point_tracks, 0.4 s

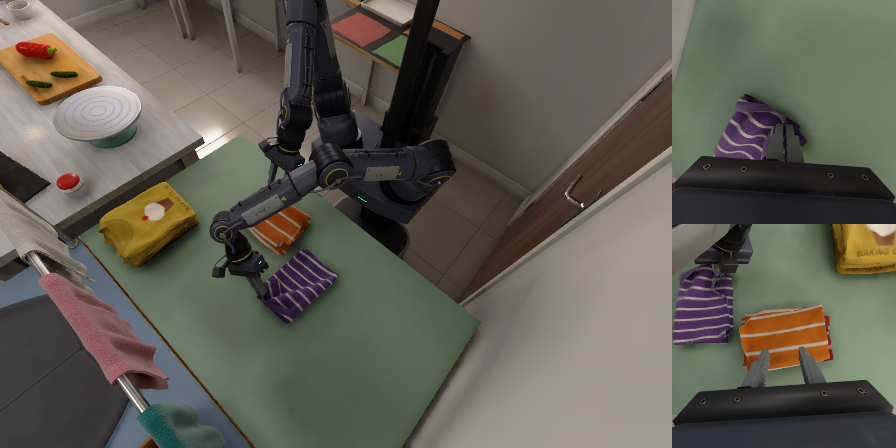R -179 -121 973, -34 73 59, -75 -59 29, 41. L -219 193 930, 30 83 47, -85 1 53, 2. Base. Camera 1747, 7 -51 -86
0: (286.0, 149.1, 0.901)
1: (283.4, 188.9, 0.964)
2: (269.3, 177.8, 0.981)
10: (241.6, 257.2, 0.874)
11: (257.0, 289.0, 0.936)
12: (262.5, 289.8, 0.924)
base: (0.000, 0.000, 0.000)

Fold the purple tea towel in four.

0: (286.1, 149.1, 0.901)
1: (283.4, 188.9, 0.964)
2: (269.4, 177.8, 0.981)
10: (240.2, 257.3, 0.869)
11: (255.5, 289.4, 0.931)
12: (260.6, 290.1, 0.921)
